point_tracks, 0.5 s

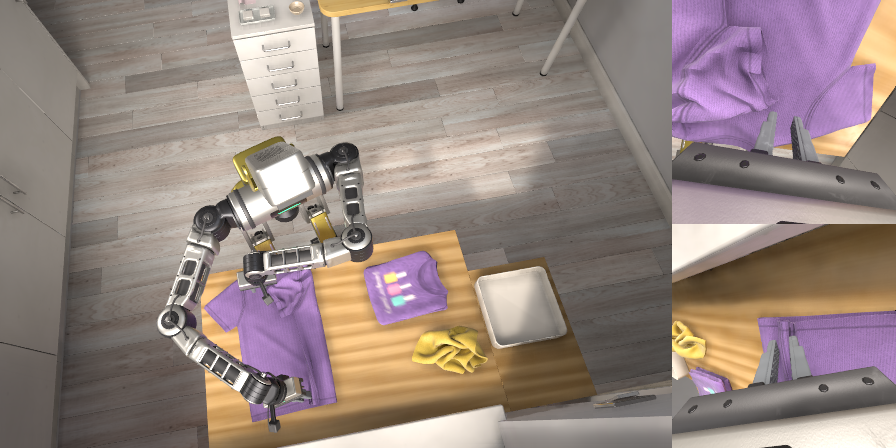R -92 492 1308, 52 38 76, -82 47 32, 16. L -244 202 1450, -10 42 90, -97 18 -19, 21. Base. Camera 1459, -4 -40 -91
0: (276.9, 391.1, 1.217)
1: (307.9, 393.3, 1.303)
2: (297.8, 397.6, 1.314)
10: (255.6, 274.6, 1.342)
11: (251.2, 288.2, 1.446)
12: (264.2, 285.5, 1.454)
base: (0.000, 0.000, 0.000)

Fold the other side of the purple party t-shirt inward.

0: (275.7, 388.6, 1.200)
1: (305.4, 391.4, 1.289)
2: (294.9, 396.2, 1.299)
10: (254.9, 274.1, 1.327)
11: (250.9, 287.9, 1.431)
12: (263.9, 284.9, 1.439)
